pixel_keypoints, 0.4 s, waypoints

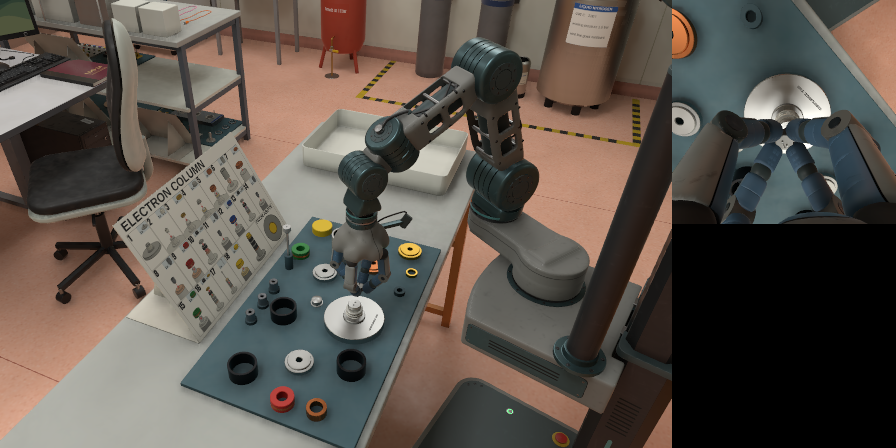R 49 123 1139, 0 80 60, -40 55 -74, 13, tips 0 -15 157, 16 0 157, 0 17 158, -16 0 157. Camera 890, 0 -80 -59

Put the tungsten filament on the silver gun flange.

R520526497520590493517599502t500507497i488500494m500487493r512500494
